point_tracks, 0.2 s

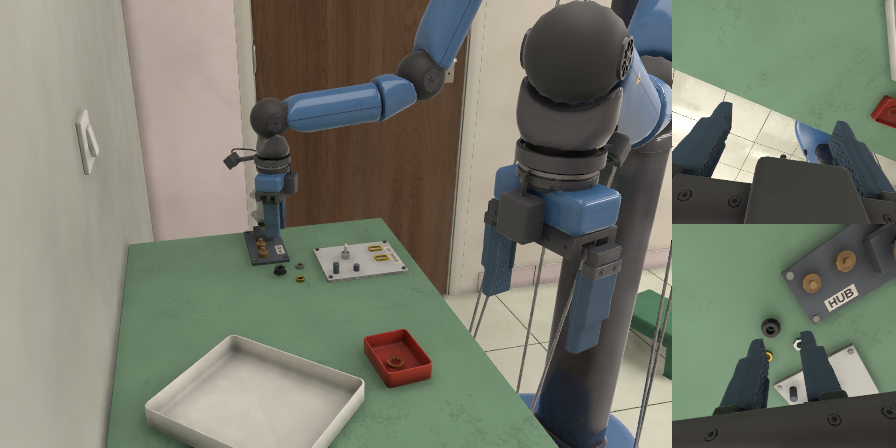R -122 6 1267, 0 91 42, 15 -41 90, 32. L 181 74 567, 0 91 42, -48 -36 80, 94. Base. Camera 631, 0 -91 -42
0: (271.7, 169.7, 1.217)
1: (271.3, 231.4, 1.243)
2: (277.5, 220.6, 1.290)
10: (554.8, 180.4, 0.517)
11: (492.7, 278.0, 0.612)
12: (586.7, 337.4, 0.521)
base: (0.000, 0.000, 0.000)

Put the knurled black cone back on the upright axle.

0: (274.8, 190.0, 1.214)
1: (275.2, 251.4, 1.241)
2: (279.6, 239.8, 1.288)
10: (555.0, 180.7, 0.517)
11: (492.7, 278.2, 0.612)
12: (586.7, 337.7, 0.521)
